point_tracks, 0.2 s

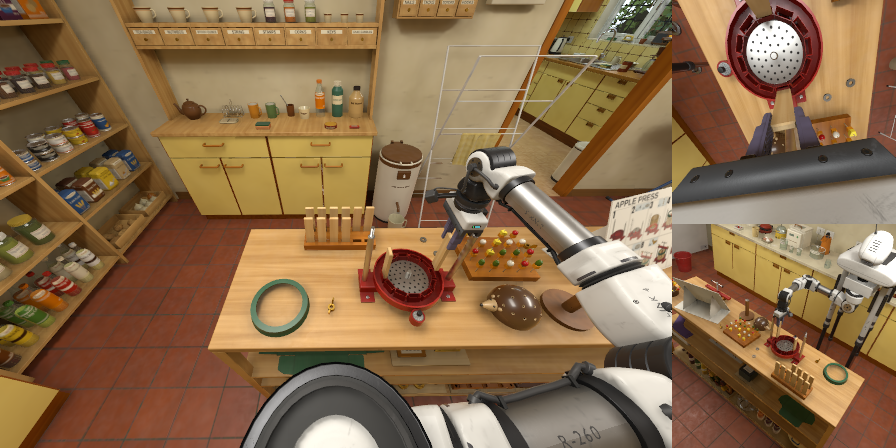R 303 43 599, 0 71 70, -1 -70 71, 29. Base. Head 0 44. Camera 667, 0 -72 -69
0: (466.9, 204.3, 0.515)
1: (451.7, 246.1, 0.581)
2: (444.9, 232.3, 0.616)
base: (0.000, 0.000, 0.000)
head: (0.000, 0.768)

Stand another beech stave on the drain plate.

0: (465.4, 208.1, 0.522)
1: (450.0, 247.9, 0.591)
2: (444.4, 236.3, 0.620)
